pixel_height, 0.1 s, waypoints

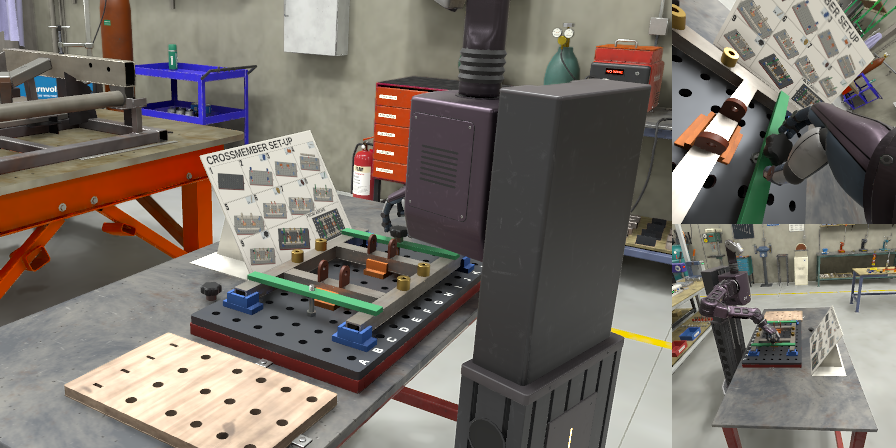R 156 492 1504, 2 100 0, -72 1 70, 49, tips 12 8 104, 20 69 105, 5 70 105, -8 34 52, -18 34 48. Base. Camera 588, 1 31 95, 100 -3 0

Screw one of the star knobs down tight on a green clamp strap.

R398228098499425501499t501501500i500500500m500500500r500501504l500500500 B500500500
